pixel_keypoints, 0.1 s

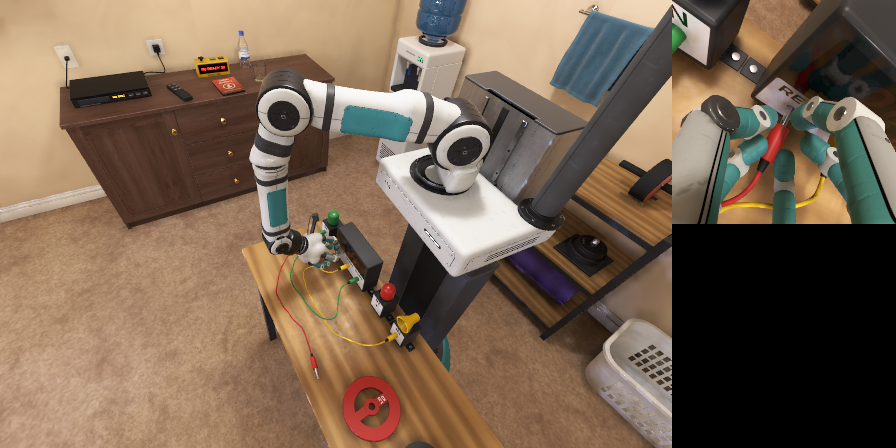R -17 99 1093, 59 22 78, 28 85 -45, 27, tips 0 -22 147, 21 -6 146, 13 17 146, -13 17 147, -21 -7 147. Base. Camera 931, 6 -68 -73

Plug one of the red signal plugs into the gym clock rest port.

R472532500493529502497552498t500498500i502499500m501502500r498498499l500503499 B500500500
